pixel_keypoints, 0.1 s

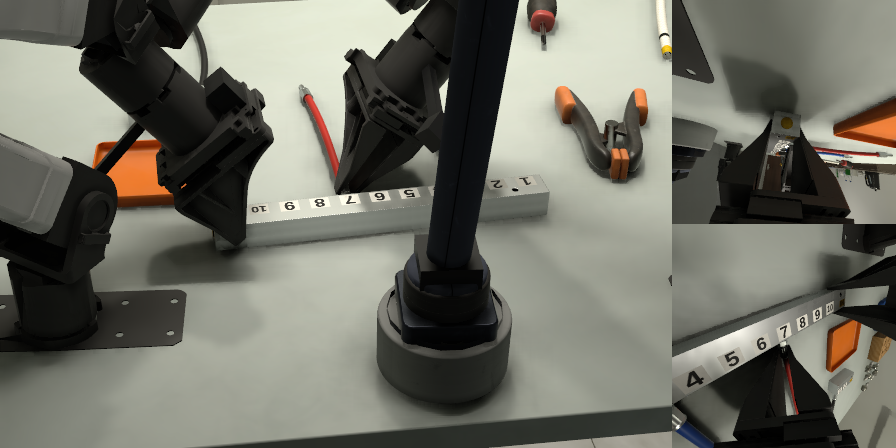R 12 -35 1019, -60 71 38, -78 -41 -47, 10. L -92 -1 978, 62 57 54, -17 -57 81, 30. Camera 578, -1 -82 -58

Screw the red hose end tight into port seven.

R549267481520443495499437503 L296372500393479496397517504
